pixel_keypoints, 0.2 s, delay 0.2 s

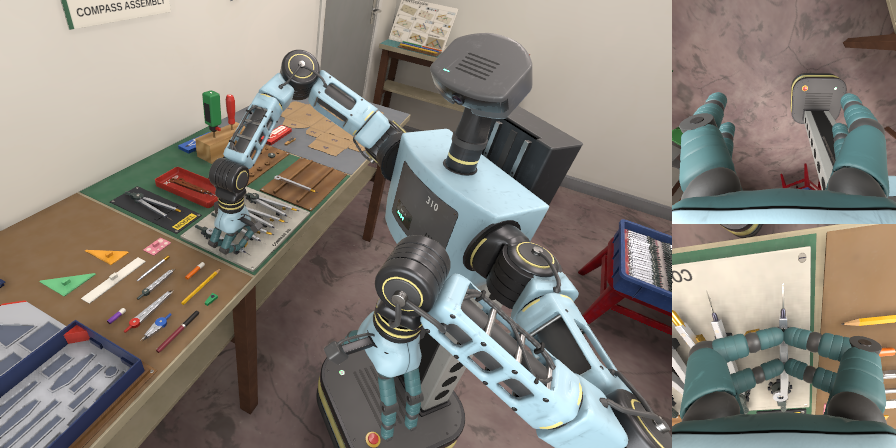R -263 62 1029, -11 77 62, -53 48 -69, 0, tips 19 -8 108, 19 7 108, -19 8 109, -19 -8 108. L 58 226 569, -12 77 62, -39 -61 69, 112, tips 19 66 131, 19 -66 131, -19 -66 131, -19 66 131. Base. Camera 731, 11 -77 -62

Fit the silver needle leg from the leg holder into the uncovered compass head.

R396483506t500501499i500497498m500496496r500504497 L557658500520677500562799500i500500500 B500500500
